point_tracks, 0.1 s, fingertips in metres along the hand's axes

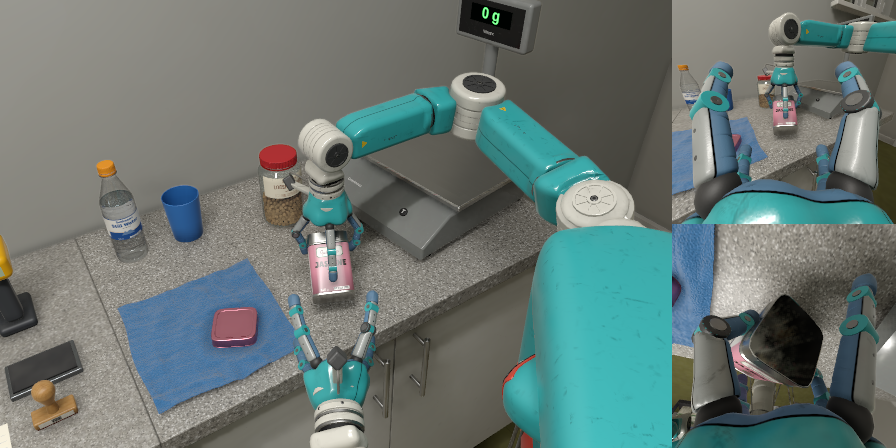R -13 42 1046, 2 78 63, 99 -8 7, 68, tips 0 -42 123, 85 0 118, 0 39 123, -80 0 119. L -3 136 786, -5 -72 69, 70 -52 -49, 126, tips 0 72 123, 72 0 123, 0 -72 123, -71 0 123. Camera 750, -3 -80 -60
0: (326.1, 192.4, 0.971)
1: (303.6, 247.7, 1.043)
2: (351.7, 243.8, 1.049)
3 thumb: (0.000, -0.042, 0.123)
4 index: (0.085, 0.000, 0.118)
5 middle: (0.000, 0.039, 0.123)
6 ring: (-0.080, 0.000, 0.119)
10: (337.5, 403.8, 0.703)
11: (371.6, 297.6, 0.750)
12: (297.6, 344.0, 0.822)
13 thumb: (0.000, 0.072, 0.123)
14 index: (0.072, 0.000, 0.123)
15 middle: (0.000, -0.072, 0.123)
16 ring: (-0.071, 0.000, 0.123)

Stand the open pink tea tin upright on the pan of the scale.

0: (326.1, 190.4, 0.947)
1: (306.6, 239.2, 1.034)
2: (347.2, 235.8, 1.039)
3 thumb: (0.000, -0.031, 0.121)
4 index: (0.086, 0.000, 0.117)
5 middle: (0.000, 0.022, 0.119)
6 ring: (-0.076, 0.000, 0.122)
10: (337.5, 403.9, 0.703)
11: (371.6, 297.6, 0.750)
12: (297.7, 344.0, 0.822)
